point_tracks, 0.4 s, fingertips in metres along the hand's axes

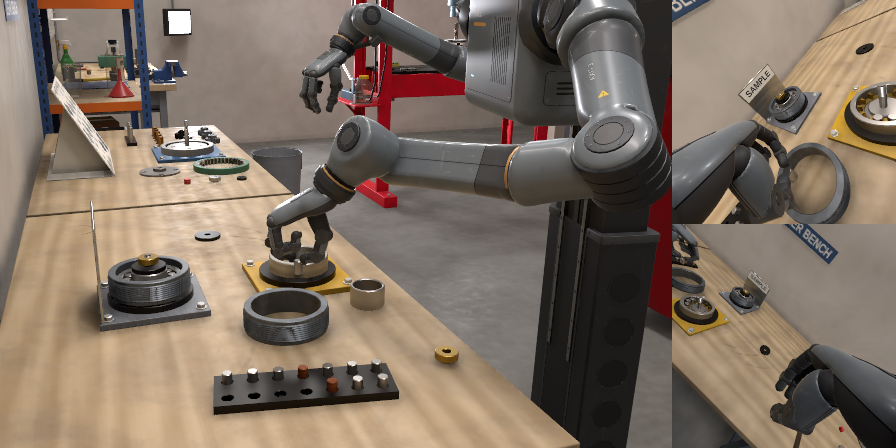R -32 -279 1631, -1 95 31, -89 14 -44, 17, tips 17 30 124, 25 63 125, 6 63 125, -13 40 67. L -62 62 1065, -1 95 31, 99 5 -13, 1, tips 17 -33 107, 25 -57 109, 6 -44 67, -13 -41 60. Camera 492, 0 -95 -30
0: (321.8, 53.4, 1.594)
1: (328.6, 104.9, 1.639)
2: (314.8, 105.8, 1.623)
3 thumb: (0.017, 0.030, 0.124)
4 index: (0.025, 0.063, 0.125)
5 middle: (0.006, 0.063, 0.125)
6 ring: (-0.013, 0.040, 0.067)
10: (294.4, 188.3, 1.027)
11: (301.7, 263.5, 1.063)
12: (288.3, 262.7, 1.066)
13 thumb: (0.017, -0.033, 0.107)
14 index: (0.025, -0.057, 0.109)
15 middle: (0.006, -0.044, 0.067)
16 ring: (-0.013, -0.041, 0.060)

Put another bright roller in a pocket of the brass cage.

0: (321.6, 53.3, 1.594)
1: (328.4, 104.8, 1.639)
2: (314.6, 105.8, 1.623)
3 thumb: (0.018, 0.030, 0.124)
10: (291.2, 175.3, 1.121)
11: (297.9, 244.9, 1.157)
12: (286.2, 244.1, 1.160)
13 thumb: (0.017, -0.036, 0.106)
14 index: (0.025, -0.054, 0.107)
